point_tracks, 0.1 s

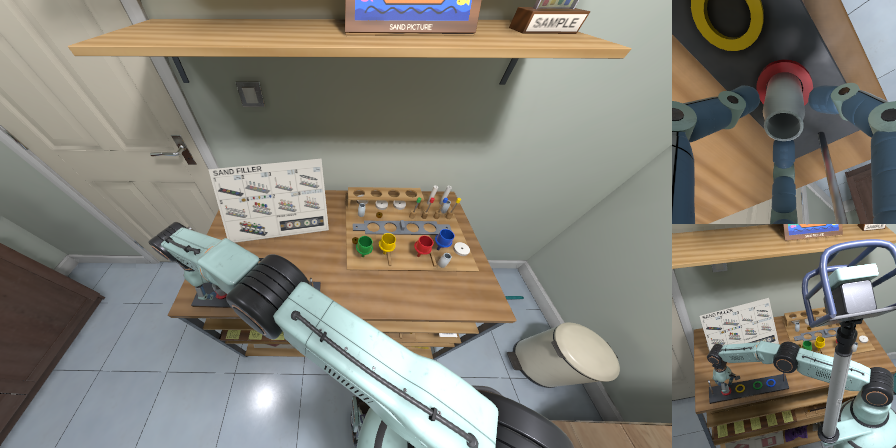R -394 202 741, 0 63 77, -92 31 -25, 41, tips 0 -28 147, 25 14 146, -25 14 147. Base. Head 0 50. Camera 768, 0 -64 -77
0: (198.8, 266.7, 0.648)
1: (225.5, 280.8, 0.749)
2: (206.1, 287.8, 0.733)
3: (0.000, -0.028, 0.147)
4: (0.025, 0.014, 0.146)
5: (-0.025, 0.014, 0.147)
base: (0.000, 0.000, 0.000)
head: (0.000, 0.871)

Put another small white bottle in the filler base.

0: (195.5, 261.2, 0.626)
1: (223.5, 276.5, 0.727)
2: (203.4, 283.6, 0.711)
head: (-0.003, 0.870)
